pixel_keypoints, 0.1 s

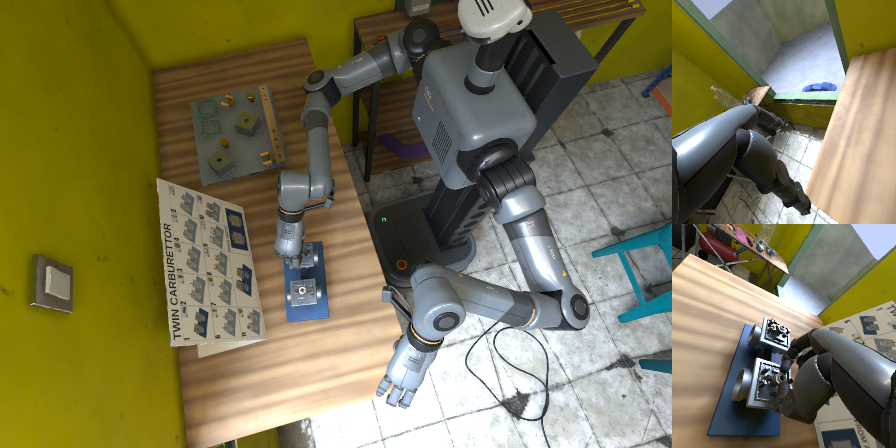R -104 82 1011, 4 39 92, -25 90 -37, 4, tips 17 30 107, 25 57 109, 6 44 67, -13 42 59. L 124 297 767, 3 38 92, 38 -86 35, 96, tips 17 13 122, 29 -106 123, 6 -107 125, -18 -107 121. Base. Camera 1064, -3 -39 -92

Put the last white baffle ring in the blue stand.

R455521502463540500461547503t501502499i500496498m500500500r500500500 L566708500
